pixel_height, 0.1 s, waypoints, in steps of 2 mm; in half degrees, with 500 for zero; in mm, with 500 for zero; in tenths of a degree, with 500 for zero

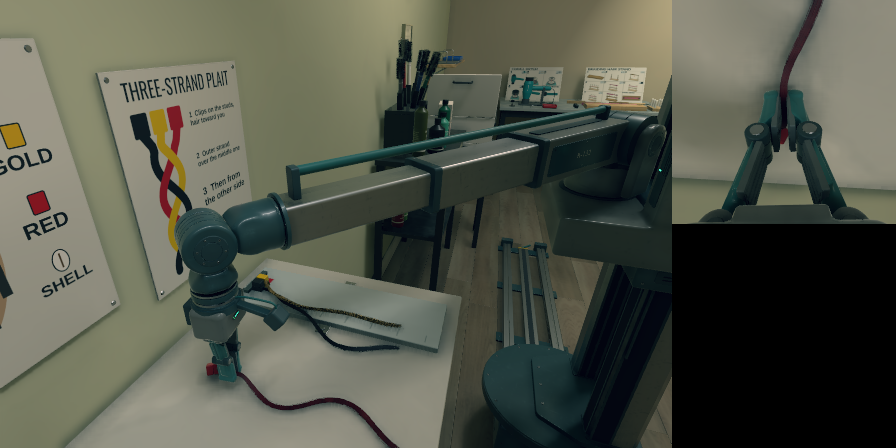R -176 459 440, 0 100 0, -23 0 -97, 4. Base. Camera 1271, -1 43 90, 100 2 0

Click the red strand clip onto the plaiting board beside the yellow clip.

R257353403500447500496 B500500500
